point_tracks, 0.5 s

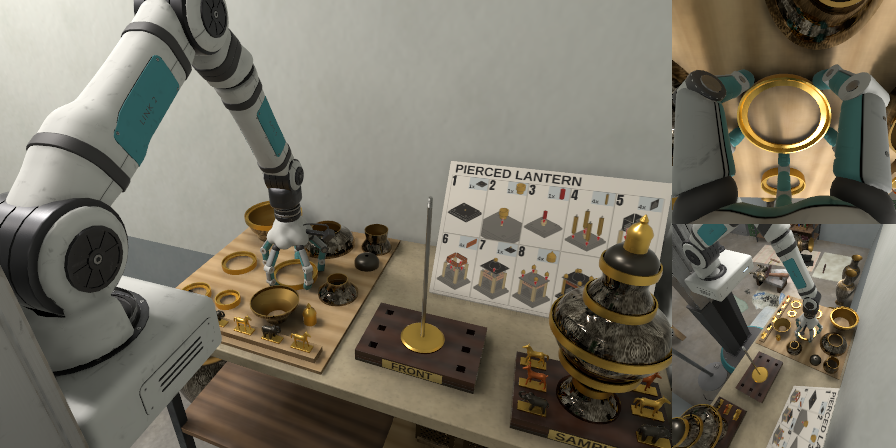R -101 114 1086, 5 88 48, -97 16 -19, 112, tips 0 -65 147, 60 -20 147, 37 51 146, -37 52 147, -60 -20 146. Base. Camera 641, -5 -88 -48
0: (288.4, 226.8, 1.028)
1: (319.9, 265.2, 1.098)
2: (266.0, 275.1, 1.073)
3: (0.000, -0.065, 0.147)
4: (0.060, -0.020, 0.147)
5: (0.037, 0.051, 0.146)
6: (-0.037, 0.052, 0.147)
7: (-0.060, -0.020, 0.146)
base: (0.000, 0.000, 0.000)

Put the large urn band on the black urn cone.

0: (287.9, 221.7, 1.022)
1: (315.9, 261.4, 1.091)
2: (269.4, 269.8, 1.069)
3: (0.000, -0.059, 0.147)
4: (0.046, -0.015, 0.146)
5: (0.028, 0.039, 0.145)
6: (-0.028, 0.039, 0.146)
7: (-0.045, -0.015, 0.145)
